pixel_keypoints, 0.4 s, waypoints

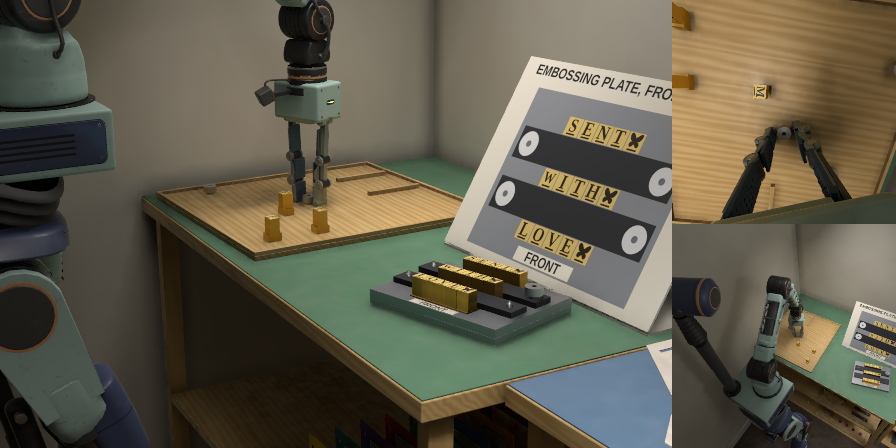R -44 -55 1845, 1 96 28, -77 -17 61, 32. Base. Camera 498, -2 -96 -28

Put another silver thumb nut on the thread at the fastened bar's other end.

R471342500477451505468447495 B500500500
